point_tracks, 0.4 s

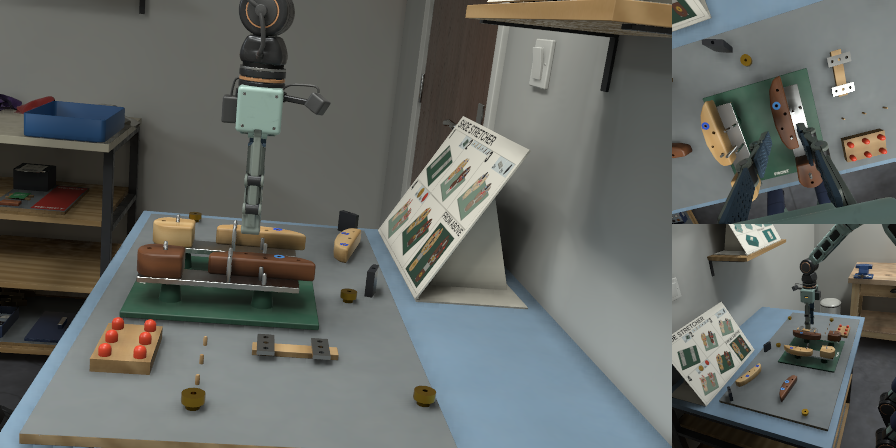R -120 -15 1118, -10 96 25, 7 26 -96, 46. Base. Camera 1229, 10 -96 -25
0: (257.4, 129.2, 1.088)
1: (251.7, 207.3, 1.149)
2: (250.3, 218.6, 1.086)
base: (0.000, 0.000, 0.000)

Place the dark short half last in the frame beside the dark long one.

0: (257.7, 129.4, 1.087)
1: (251.7, 207.4, 1.149)
2: (250.3, 218.8, 1.086)
base: (0.000, 0.004, 0.000)
